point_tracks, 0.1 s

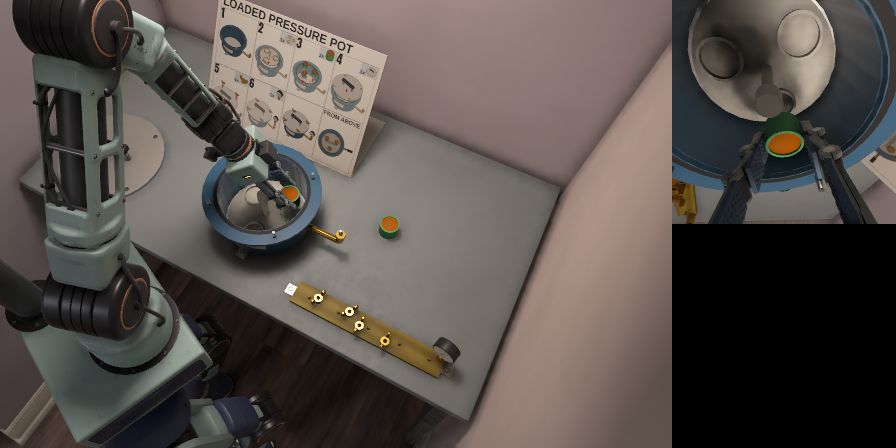R -106 -66 1145, 42 42 80, -3 -88 48, 43. Camera 1072, 0 -48 -88
0: (256.0, 163.7, 1.048)
1: (285.7, 204.8, 1.130)
2: (286.1, 180.1, 1.160)

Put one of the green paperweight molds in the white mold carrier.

0: (257.4, 170.0, 1.066)
1: (286.4, 209.5, 1.149)
2: (286.8, 185.6, 1.178)
